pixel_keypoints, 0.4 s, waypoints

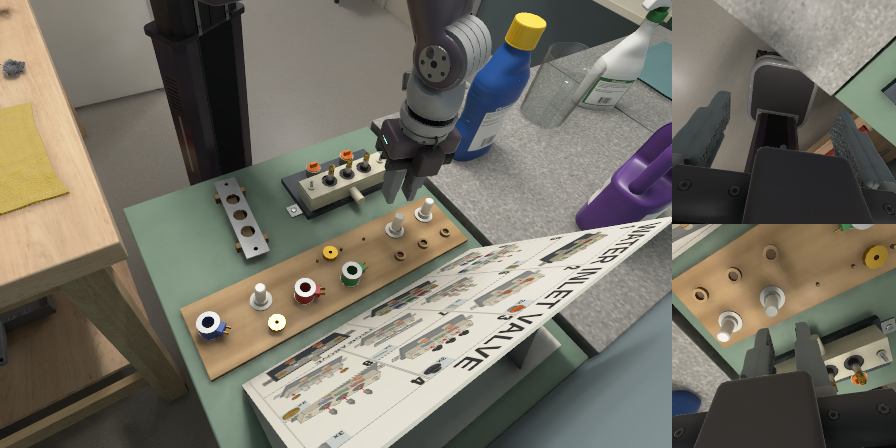R 96 -51 599, -12 59 80, -96 14 -25, 22. L 187 -371 749, -11 60 79, -49 66 -57, 94. Base. Camera 536, 11 -60 -79

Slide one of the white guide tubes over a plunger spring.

R592377515580461514557470511 L619120499 B500500501
